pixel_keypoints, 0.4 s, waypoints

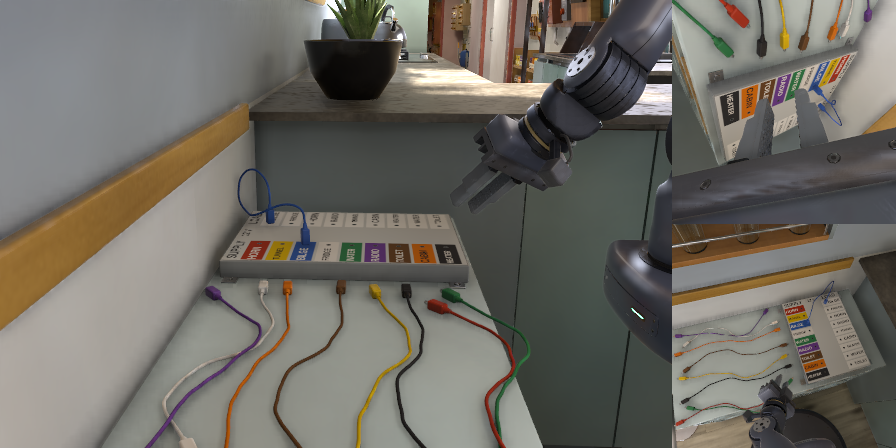R 176 -32 874, -57 58 59, -81 -29 -51, 23. Base. Camera 383, 0 -96 -29

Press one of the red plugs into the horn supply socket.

R698530476642584500622594493 B500500500
